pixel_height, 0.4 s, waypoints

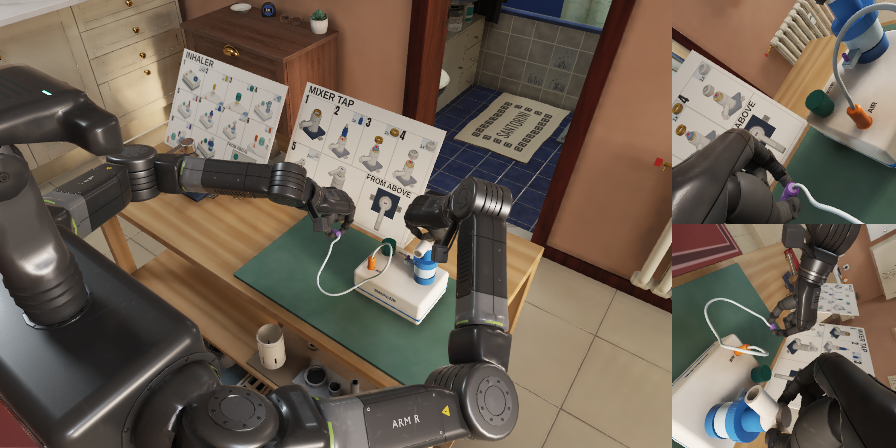R 176 689 735, 21 93 31, -79 -2 61, 14, tips 15 25 124, 15 63 125, 7 43 64, -10 41 58, -22 41 52. L -3 776 851, -2 99 17, -88 7 -47, 3, tips 15 -32 124, 16 -58 126, 7 -44 66, -10 -41 59, -21 -40 53. Base. Camera 883, 0 66 75, 100 1 0

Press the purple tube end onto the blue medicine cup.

R426238192500500500486t503511498i502490497m500501499r499501499l500501498 L351218139471494482497t501493498i501506498m500500500r500500500l501500500 B500500500
